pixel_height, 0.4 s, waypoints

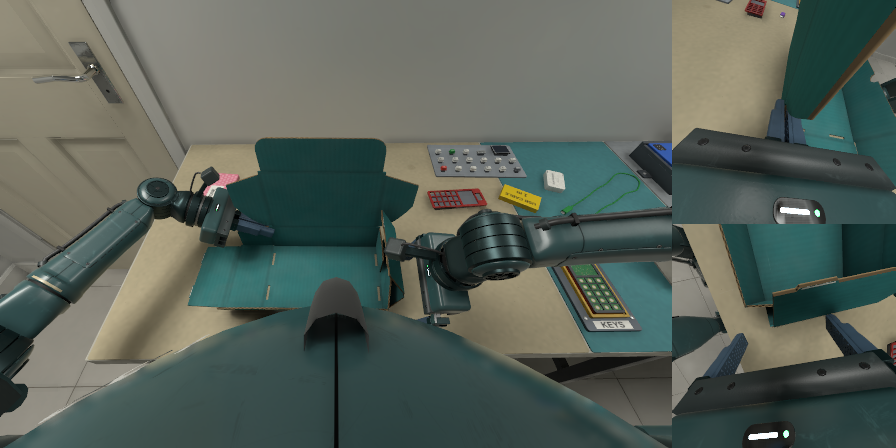R 133 462 217, -20 96 20, -1 -21 98, 110. L -143 475 356, 89 45 -1, 0 -2 -100, 2. Base. Head 0 52. Camera 536, 0 79 62, 100 0 0

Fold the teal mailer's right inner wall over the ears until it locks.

R388282084515502478501 L267231052499500504498 B500500500 E500500
